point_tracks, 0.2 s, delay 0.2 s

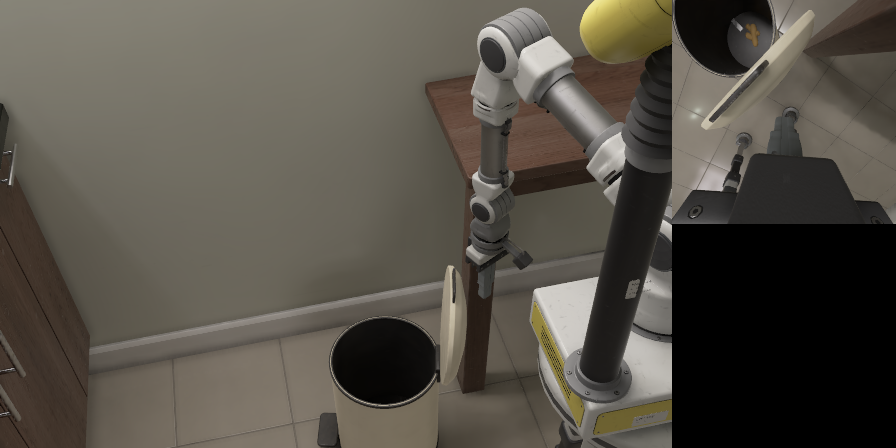R 297 133 1651, 7 71 70, 80 -46 38, 0. Camera 1864, -7 -71 -70
0: (487.3, 248.7, 1.567)
1: (480.2, 292.2, 1.647)
2: (487.6, 287.3, 1.655)

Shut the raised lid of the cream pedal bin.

0: (486.9, 253.9, 1.577)
1: (479.8, 296.9, 1.658)
2: (487.2, 291.9, 1.665)
